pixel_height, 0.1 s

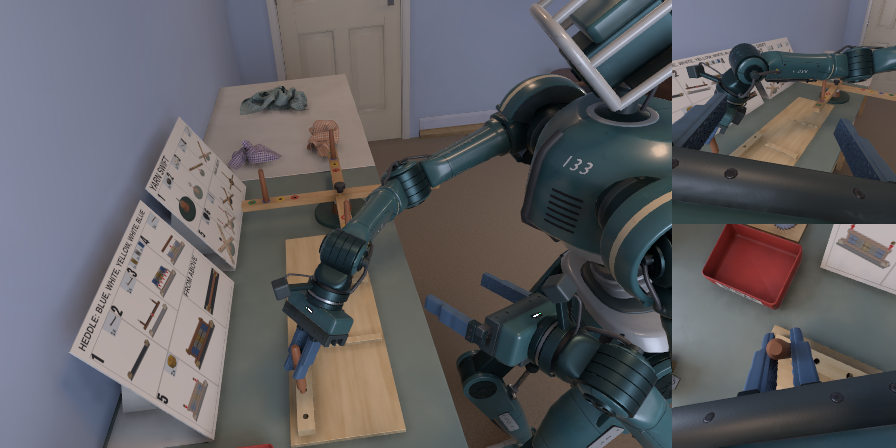R -119 641 524, -44 81 -38, -66 0 75, 14. L 138 478 502, -61 7 79, 78 25 58, 110. Base. Camera 786, -5 57 82, 100 8 0

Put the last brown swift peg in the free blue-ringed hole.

R295331184500503500486 L462292309 B500500500
